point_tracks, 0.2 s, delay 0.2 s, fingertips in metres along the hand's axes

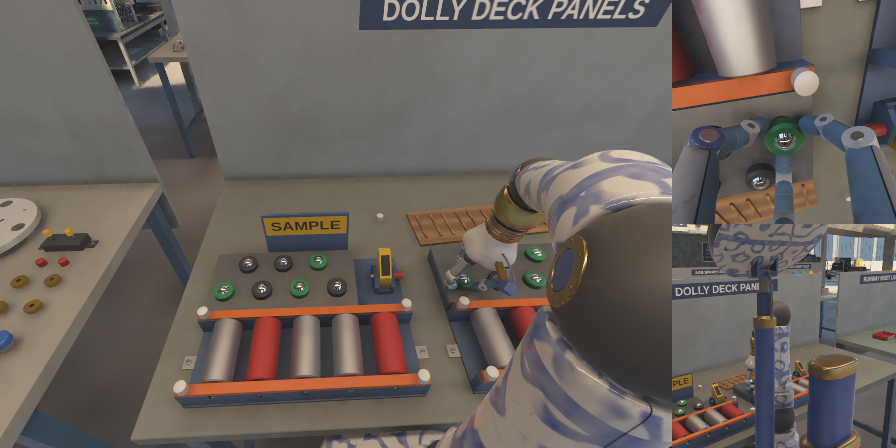R 257 110 626, -12 66 74, -81 -49 31, 35, tips 0 -25 147, 23 13 146, -22 13 147. Base. Camera 1418, 0 -73 -69
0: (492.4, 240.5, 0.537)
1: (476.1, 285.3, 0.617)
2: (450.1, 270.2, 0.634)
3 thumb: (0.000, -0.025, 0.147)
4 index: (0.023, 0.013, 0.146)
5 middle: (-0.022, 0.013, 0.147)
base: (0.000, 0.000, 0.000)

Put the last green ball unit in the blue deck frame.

0: (492.4, 240.5, 0.537)
1: (477.4, 286.0, 0.616)
2: (448.8, 269.5, 0.635)
3 thumb: (0.000, -0.029, 0.147)
4 index: (0.026, 0.014, 0.147)
5 middle: (-0.025, 0.014, 0.147)
